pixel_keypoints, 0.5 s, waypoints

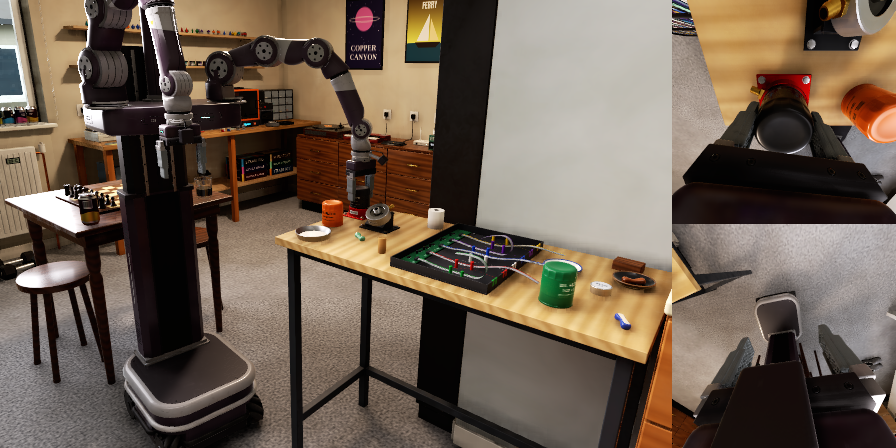R -407 -142 1313, -1 95 31, -76 19 -62, 94. L 83 -97 1666, -1 95 30, -77 19 -61, 69. Base. Camera 486, 1 -95 -31

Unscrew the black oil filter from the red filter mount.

R344352500 L524404501519460496527452506 B500500500
